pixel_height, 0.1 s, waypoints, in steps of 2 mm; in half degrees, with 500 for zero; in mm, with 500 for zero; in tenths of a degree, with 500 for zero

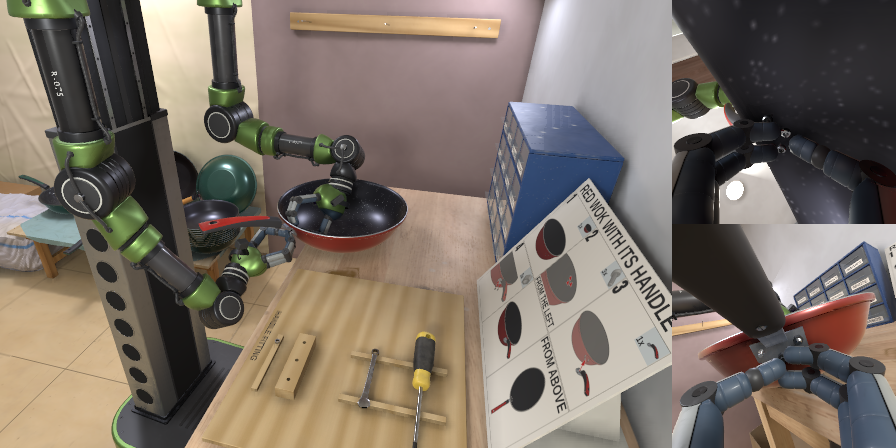R -98 510 859, 79 -34 51, 60 24 -77, 0, tips 0 -7 129, 12 9 131, -12 1 128. L -89 497 858, -73 35 -58, 53 83 -17, 8, tips 0 13 129, 12 -12 130, -12 -12 131. Base. Camera 1439, 1 49 87, 100 -2 0

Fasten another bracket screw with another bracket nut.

R290233464499501500500t500507496i500490494m500498499 L294229469546476528501t500500501i500499500m500500500 B500500500
